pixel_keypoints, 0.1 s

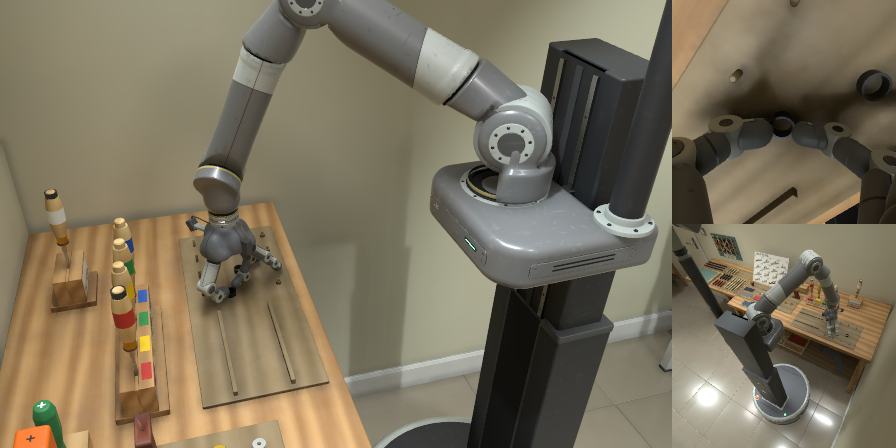R -226 142 1364, -1 84 54, 57 -44 70, 15, tips 0 -22 158, 30 118 163, 0 17 160, -30 119 162. Base. Camera 1721, 1 -84 -54

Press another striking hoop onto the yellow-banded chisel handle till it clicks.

R389524497391597501397590493t500503499i500493505m500496498r500492506 B500500500
